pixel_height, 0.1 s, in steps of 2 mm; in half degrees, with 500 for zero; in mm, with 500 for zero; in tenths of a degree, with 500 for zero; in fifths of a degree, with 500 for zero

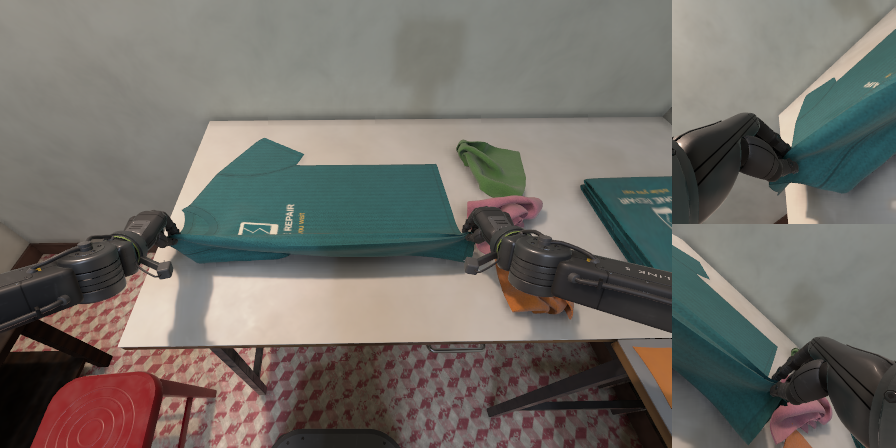R 277 514 382, 0 93 37, -1 -37 93, 0, tips 14 31 105, 19 45 106, 1 41 106, -11 38 102, -23 40 92. L -335 514 373, -1 93 37, 2 37 -93, 0, tips 14 -30 105, 19 -44 106, 5 -42 106, -11 -40 102, -23 -40 92. Base. Head 0 52. Camera 1411, 0 79 62, 100 0 0

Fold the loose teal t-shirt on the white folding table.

R469246439503500500500t504533482i496479490m503491495r500500500l500500500 L172250439503500500499t503465482i497520490m499510495r500501500l500500500 B500500500 E500500
